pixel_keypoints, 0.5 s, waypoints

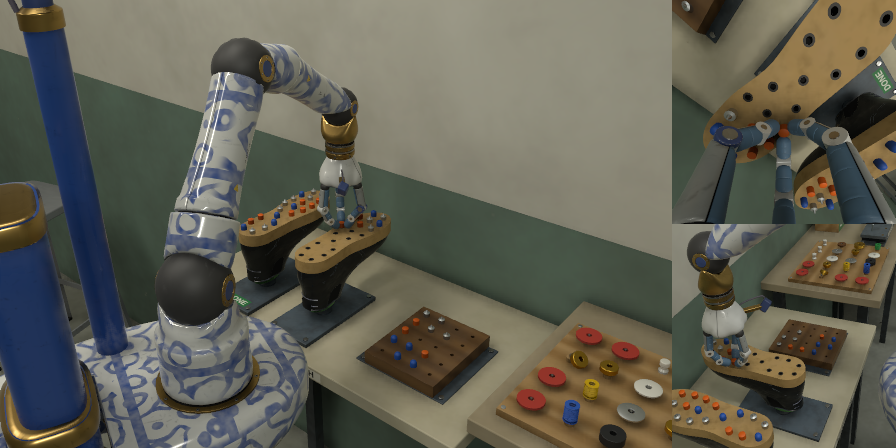R 12 -7 1482, 2 89 46, -89 -19 41, 12, tips 0 -15 146, 12 7 147, -13 7 146. Base. Camera 862, -2 -88 -47

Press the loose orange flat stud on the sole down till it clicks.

R503410497512490496497486498t500498500i502501500m498501501
